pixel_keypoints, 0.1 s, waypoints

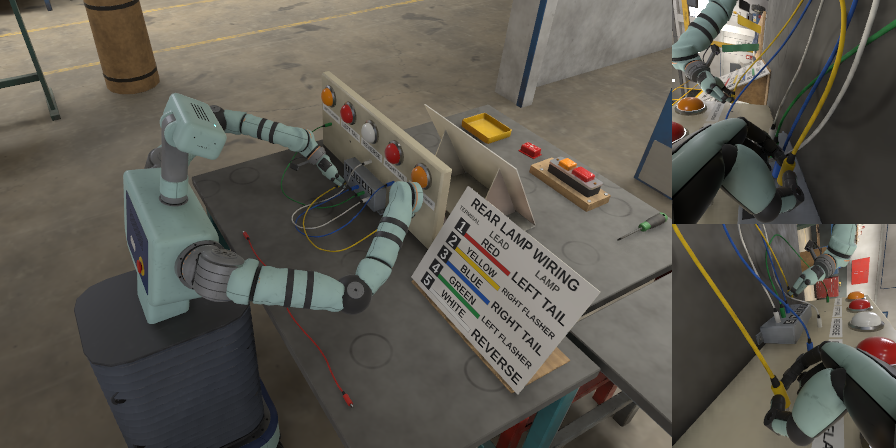R 206 -35 1542, 50 45 74, -48 -57 67, 2, tips 15 28 90, 16 48 92, 5 38 53. L 21 -127 1779, 56 51 65, -47 -45 76, 2, tips 15 -28 90, 15 -48 92, 6 -38 53. Base. Camera 1089, -1 -76 -65

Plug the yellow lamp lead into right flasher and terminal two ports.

R555450504574483505572478501t500508497i501491494m500500500 L487412504507441503509443507t501491496i501508496m500500499 B501500500
